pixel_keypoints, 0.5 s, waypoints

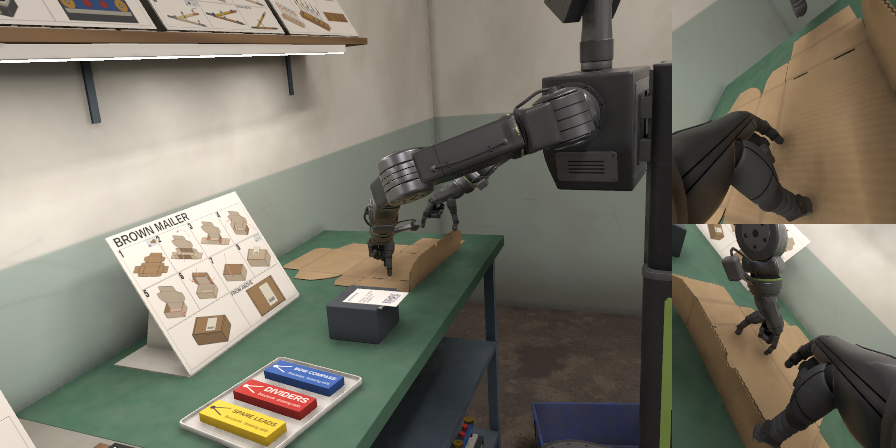R 275 4 1621, -8 97 23, -99 -9 5, 50, tips 13 -3 104, 12 81 105, 5 37 62, -8 34 55, -18 33 50. L 137 115 1600, 9 97 24, 6 23 -97, 46, tips 11 0 104, 13 -80 105, 5 -36 62, -8 -34 56, -18 -33 50. Base. Camera 517, -9 -97 -24

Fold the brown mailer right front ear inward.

R620441546626507543599499552t500499501i501502501m500500500r500500499l500500500 L548508501553578504550568499t503496501i500497500m500500499r499500500l500500500 B500500500
